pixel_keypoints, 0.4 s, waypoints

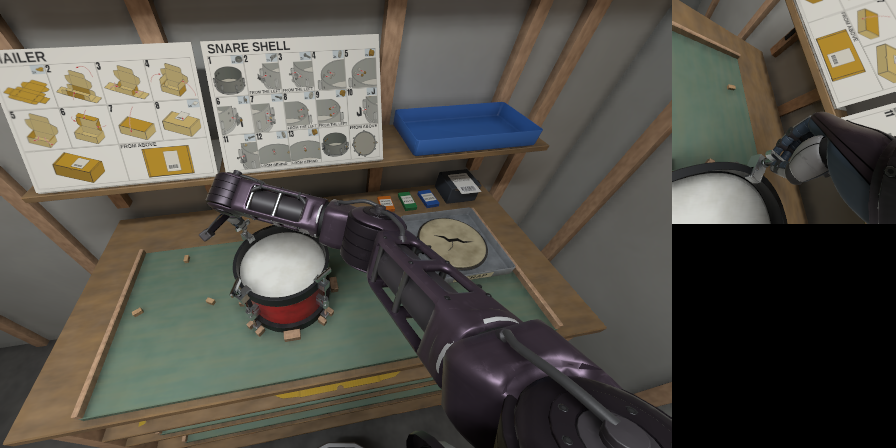R -232 1 673, 18 54 82, -70 -51 49, 3, tips 13 30 104, 20 45 105, 5 47 106, -9 36 47, -18 35 43. Base. Head -22 46. Camera 707, 0 -69 -72

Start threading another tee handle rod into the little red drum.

R377452495407501499403495493t500499500i500501500m500501500r500500500l500500500 B500500500 E501500
